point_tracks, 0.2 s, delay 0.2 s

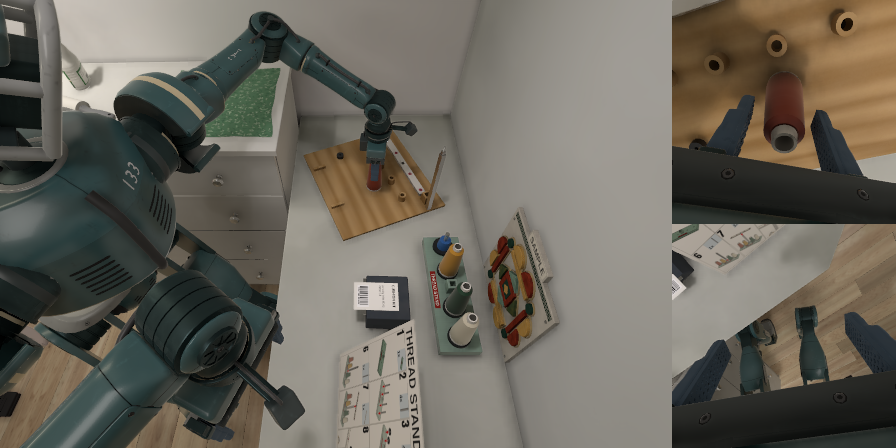R -105 193 460, 4 57 82, -41 76 -51, 110. L 111 -157 1049, 4 57 82, -14 82 -56, 55. Base. Camera 858, -4 -57 -82
0: (222.1, 351.6, 0.362)
1: (275.5, 331.8, 0.493)
2: (219.9, 434.4, 0.427)
10: (376.9, 134.8, 0.950)
11: (373.4, 177.3, 1.027)
12: (375.6, 157.7, 1.070)
base: (0.000, 0.000, 0.000)

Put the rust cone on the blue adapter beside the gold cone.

0: (222.0, 351.4, 0.362)
1: (275.4, 331.7, 0.493)
2: (219.8, 434.3, 0.427)
10: (376.8, 135.3, 0.951)
11: (373.7, 174.5, 1.035)
12: (375.2, 161.1, 1.064)
